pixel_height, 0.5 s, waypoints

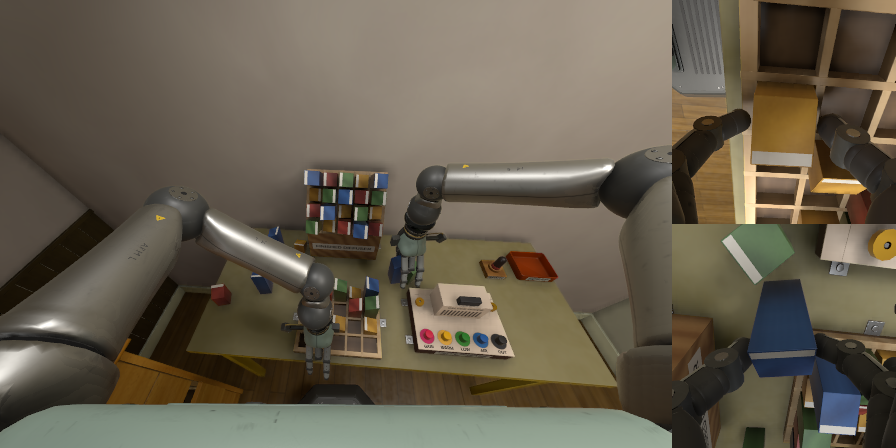R 210 615 380, 0 100 0, 12 0 -99, 34, tips 0 -27 144, 23 78 145, 0 24 146, -23 79 145. L -43 723 180, 1 100 0, 7 -1 100, 45, tips 0 32 145, 23 -81 144, 0 -30 146, -23 -90 139. Base. Camera 769, 0 75 66, 100 0 0

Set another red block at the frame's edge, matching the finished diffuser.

R403256180500501500486t500523491i500500500m500466484r500500500 L311322108499500500516t500509500i500479487m500491501r500489492 B499500500
